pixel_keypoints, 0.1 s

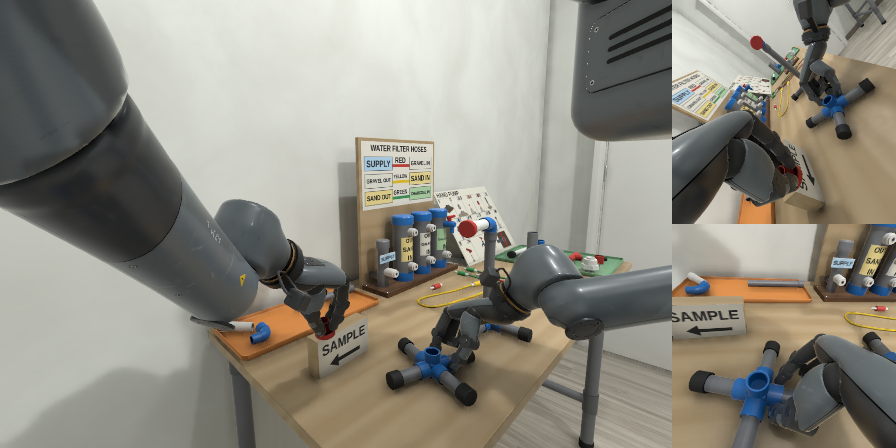R 195 238 561, -42 91 -5, -23 -5 97, 11, tips 17 27 123, 25 64 125, 6 44 69, -13 41 61. L -15 156 500, 2 89 46, -70 34 -62, 9, tips 17 -33 123, 24 -54 124, 6 -63 124, -14 -43 56. Camera 351, -4 -99 -16

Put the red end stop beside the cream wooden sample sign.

R635606500612703510605695491t501506499i500495499m500500499r500500499 L482602463477704462487692453t500489497i500502499m500509496r500500500
